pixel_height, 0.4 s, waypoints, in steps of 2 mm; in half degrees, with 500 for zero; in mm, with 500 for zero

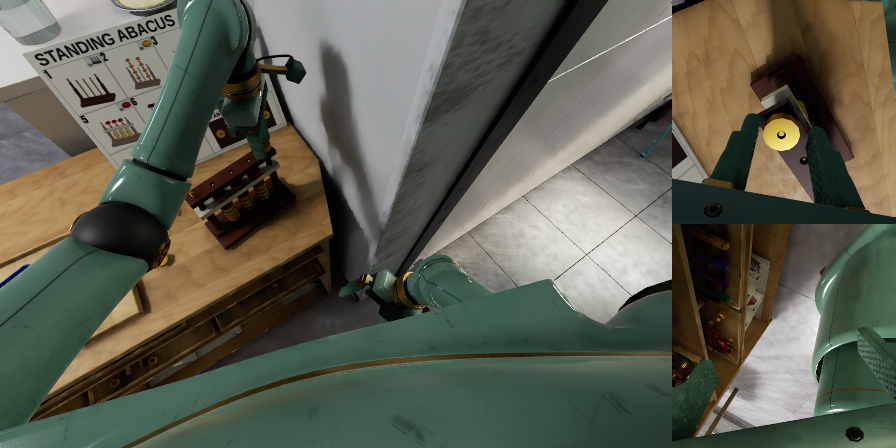R 63 646 118, -57 82 -6, 75 48 -46, 110. L -141 408 378, 2 100 -1, 0 -1 -100, 38. Camera 1323, 0 89 45, 100 0 0

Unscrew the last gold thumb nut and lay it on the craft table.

R363306338 L262142457501487502500
